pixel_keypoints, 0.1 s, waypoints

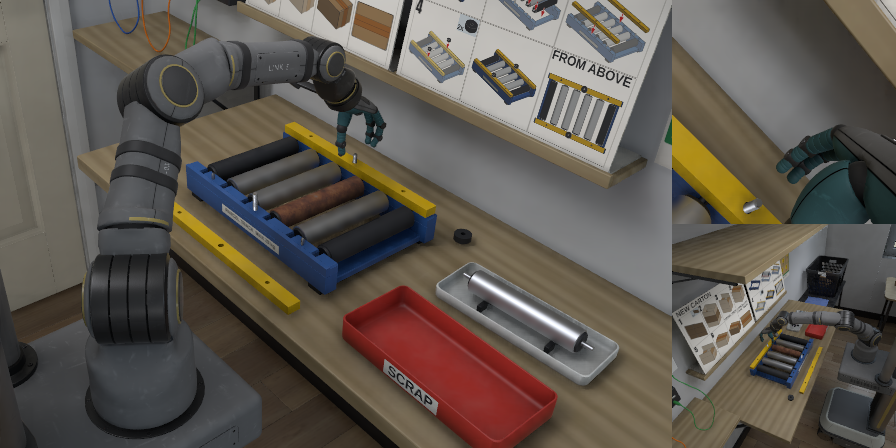R 37 -142 1375, -5 83 56, 76 -33 57, 55, tips 13 5 105, 18 73 105, 4 73 105. Base. Camera 766, 5 -83 -56

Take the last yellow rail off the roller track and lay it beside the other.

R524287500505388501534372499t500504500i500497500m500497501 B500500500
